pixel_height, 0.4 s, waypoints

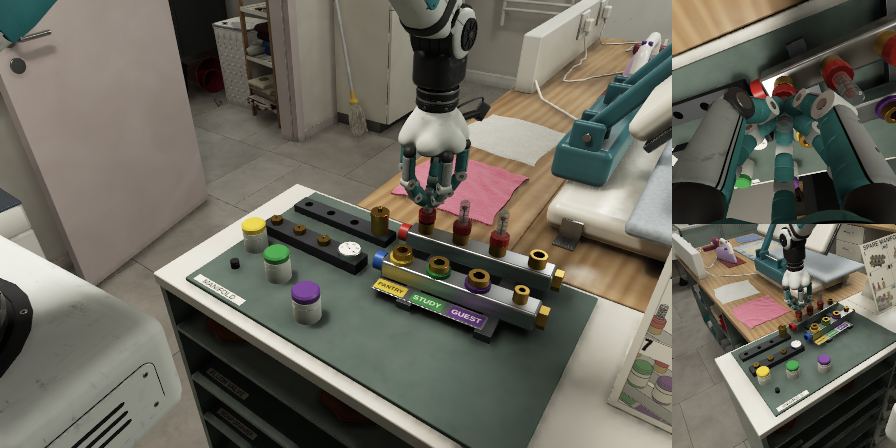R 136 413 681, 0 100 0, -35 0 -94, 9, tips 0 -12 145, 12 -3 146, 8 10 146, -7 10 146, -12 -3 146. Base. Camera 538, -2 56 83, 100 3 0

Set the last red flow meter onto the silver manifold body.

R428194127501503500503t500498499i501500500m501501500r499501500l499500500 B500500500
